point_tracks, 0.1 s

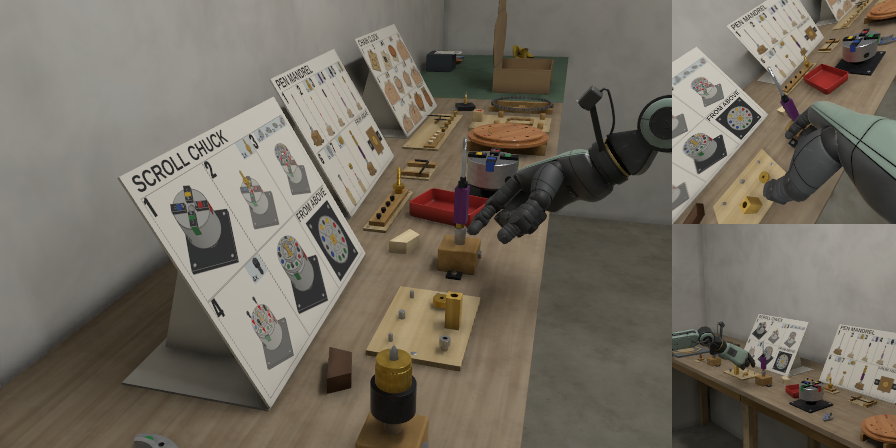R 223 7 916, -73 68 -8, -19 -8 98, 55, tips 20 8 149, 19 111 150, 8 52 89, -14 49 79. Base. Camera 468, -2 -92 -38
0: (551.0, 170.8, 0.926)
1: (503.7, 230.3, 0.879)
2: (481.2, 225.7, 0.953)
3: (0.020, 0.008, 0.149)
4: (0.019, 0.111, 0.150)
5: (0.008, 0.052, 0.089)
6: (-0.014, 0.049, 0.079)
base: (0.000, 0.000, 0.000)

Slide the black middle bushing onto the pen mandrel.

0: (549.3, 187.5, 0.894)
1: (504.0, 255.4, 0.852)
2: (486.0, 252.1, 0.920)
3: (0.020, 0.019, 0.149)
4: (0.019, 0.116, 0.150)
5: (0.008, 0.053, 0.089)
6: (-0.014, 0.048, 0.079)
